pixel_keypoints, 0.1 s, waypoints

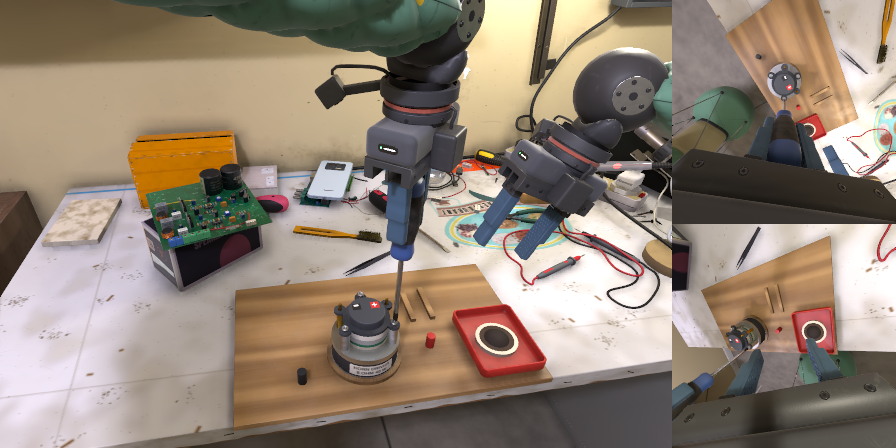R 216 22 576, -42 79 44, 89 27 37, 60. L 74 -1 482, 0 83 56, 54 -47 70, 29. Camera 1261, 1 -83 -56

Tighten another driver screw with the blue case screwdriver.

R727406499 L579341505565493487570509524
